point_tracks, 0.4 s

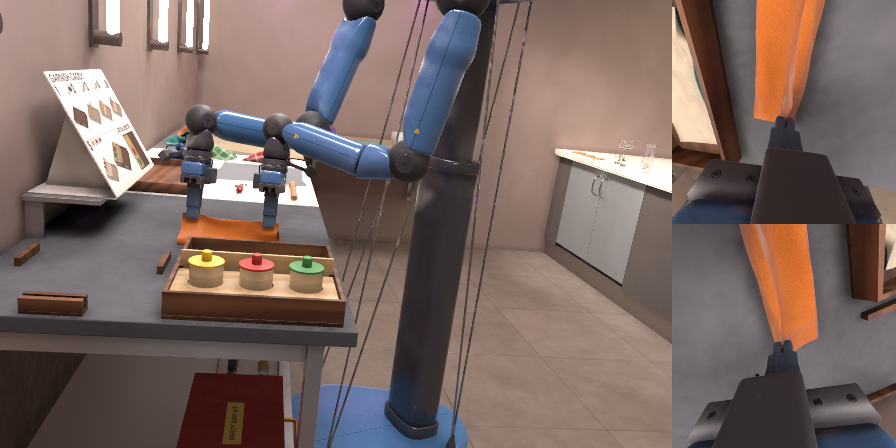R -345 -26 1404, -11 99 9, -5 9 -99, 2. L -161 -4 1397, -11 99 9, 5 -8 100, 2. Base. Camera 1286, 10 -96 -26
0: (196.6, 162.7, 1.393)
1: (193.5, 212.0, 1.415)
2: (190.8, 212.6, 1.393)
10: (273.1, 171.6, 1.386)
11: (268.9, 221.1, 1.408)
12: (267.4, 221.8, 1.386)
base: (0.000, 0.000, 0.000)

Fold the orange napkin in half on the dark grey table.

0: (197.3, 171.4, 1.424)
1: (194.7, 219.4, 1.448)
2: (191.9, 220.3, 1.425)
10: (272.3, 179.8, 1.416)
11: (268.4, 227.9, 1.441)
12: (266.8, 228.9, 1.418)
base: (0.000, 0.000, 0.001)
